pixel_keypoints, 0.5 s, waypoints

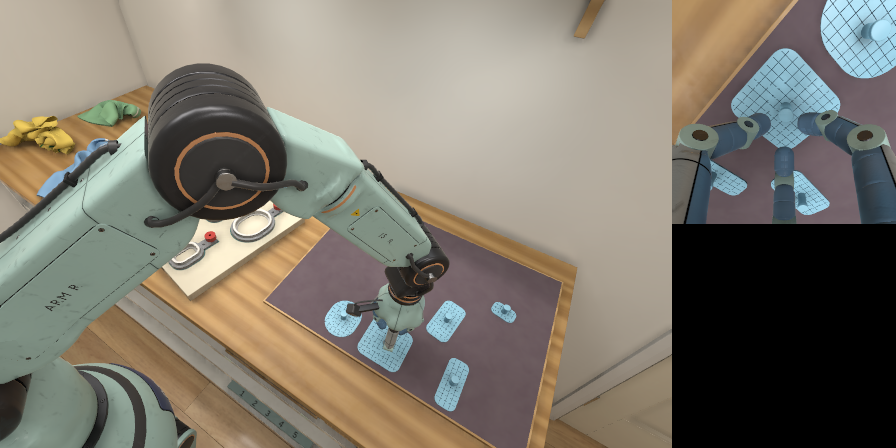R 113 221 711, -4 69 72, 31 -68 67, 27, tips 0 -22 147, 19 11 147, -18 11 146. Base. Camera 1551, 4 -69 -72

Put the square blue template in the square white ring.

R559629546547688539552654542i500500500m499500501 B500500500
